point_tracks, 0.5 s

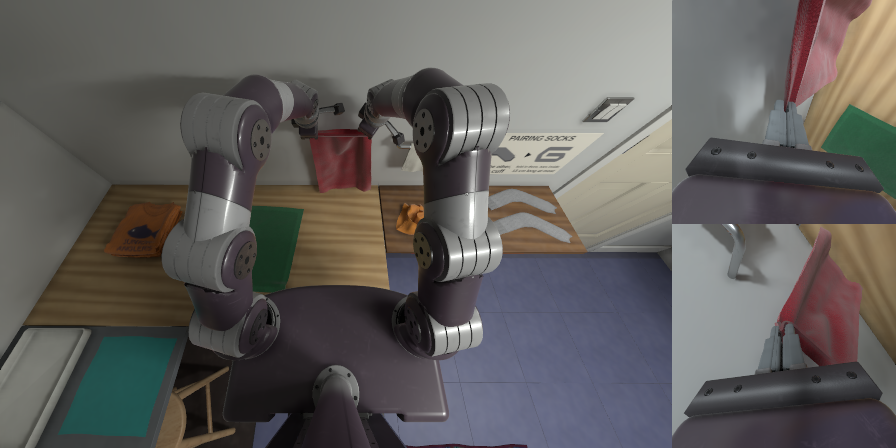R 109 -308 727, 0 -12 99, -58 81 10, 7. L -77 -305 730, 1 -11 99, 0 99 11, 4. Base. Head 0 60. Camera 1654, 0 -50 -87
0: (375.1, 114.9, 0.608)
1: (371.0, 124.7, 0.726)
2: (366.1, 131.7, 0.728)
10: (306.4, 116.0, 0.611)
11: (311.4, 133.4, 0.731)
12: (311.3, 125.6, 0.729)
base: (0.000, 0.000, 0.000)
head: (0.000, 1.049)

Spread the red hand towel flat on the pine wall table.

0: (372.9, 121.1, 0.628)
1: (369.1, 135.3, 0.749)
2: (364.7, 141.3, 0.748)
10: (306.6, 122.7, 0.632)
11: (311.2, 142.9, 0.751)
12: (311.3, 137.1, 0.752)
